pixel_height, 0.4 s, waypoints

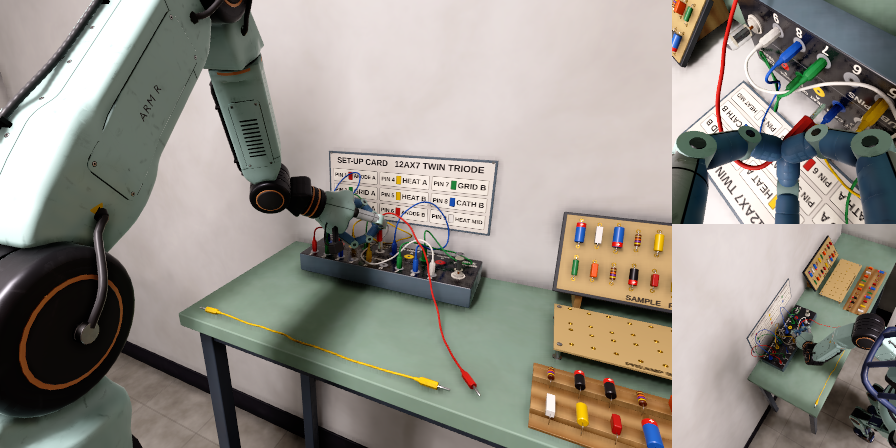R 85 283 755, 83 45 32, -50 34 80, 0, tips 0 -8 132, 7 2 129, -5 6 134. Base. Camera 428, -1 34 94, 100 3 0

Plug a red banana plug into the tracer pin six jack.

R379227143500500500499t500507495i494499497m510490490 B500500500
